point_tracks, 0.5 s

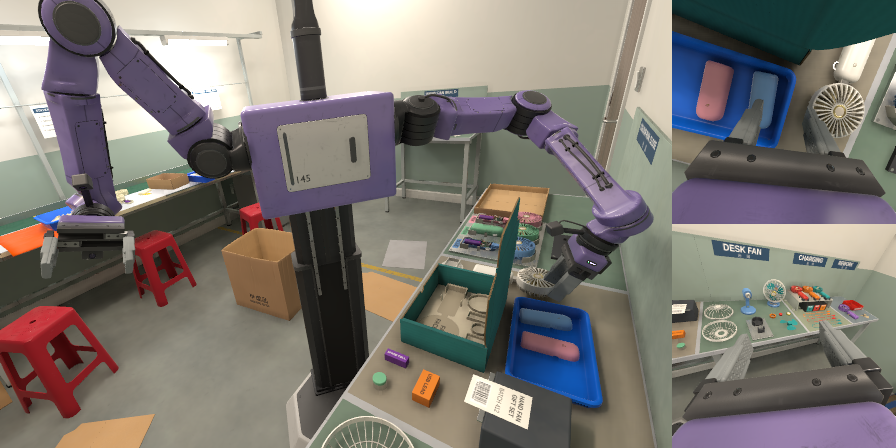R -397 66 521, 49 50 -71, -81 -2 -58, 94. L 509 144 751, -27 79 55, 40 -42 81, 56. Base. Camera 574, -11 -90 -41
0: (92.4, 225.8, 0.606)
1: (131.1, 261.7, 0.554)
2: (42.2, 265.7, 0.488)
10: (589.4, 246.2, 0.686)
11: (550.9, 275.8, 0.782)
12: (555.8, 294.8, 0.720)
base: (0.000, 0.000, 0.000)

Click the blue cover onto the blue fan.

10: (589.2, 256.7, 0.660)
11: (549.5, 286.2, 0.756)
12: (554.5, 306.7, 0.694)
